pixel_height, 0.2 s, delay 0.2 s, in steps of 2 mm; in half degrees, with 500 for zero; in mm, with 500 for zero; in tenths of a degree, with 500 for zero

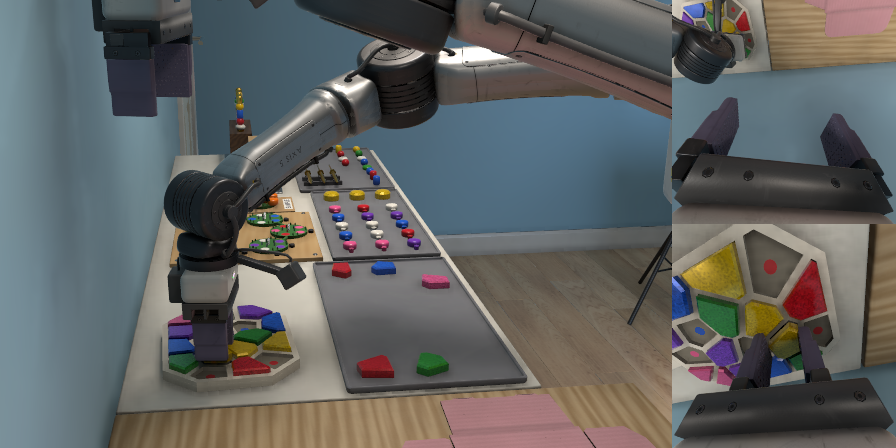R -148 460 966, 1 100 0, -3 0 -100, 33. L -170 134 819, 0 100 0, -14 0 -99, 94. Base. Camera 1345, 0 31 95, 100 0 0

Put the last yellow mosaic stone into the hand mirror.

R213343441500500500515 L153092606 B500500500
